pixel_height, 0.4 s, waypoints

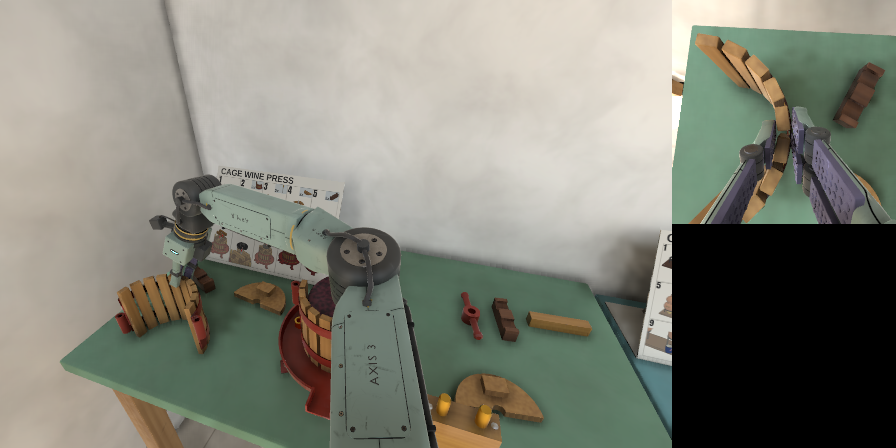R -362 476 569, -42 90 11, 26 0 97, 15. Base. Camera 615, 0 51 86, 100 0 0

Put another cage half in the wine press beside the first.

R175256192500500500486
